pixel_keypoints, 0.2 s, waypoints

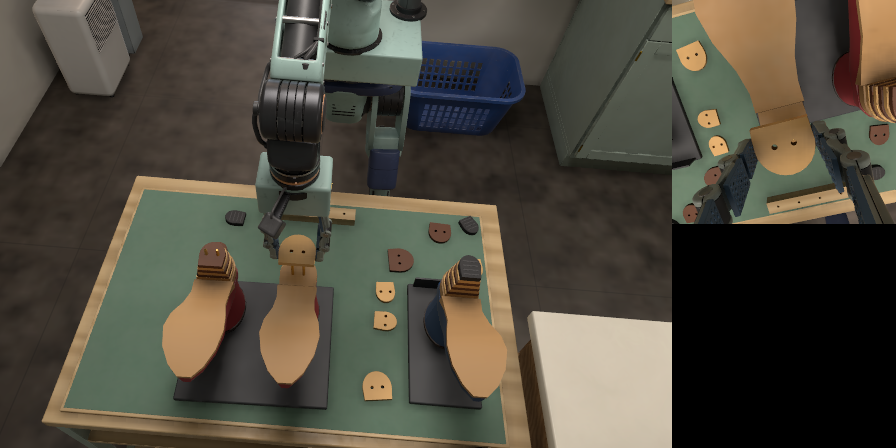R -61 36 796, -5 58 82, -100 -6 -1, 58. Base. Camera 932, 5 -58 -82

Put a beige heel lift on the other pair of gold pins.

R459465506482536505440532505 B500500500
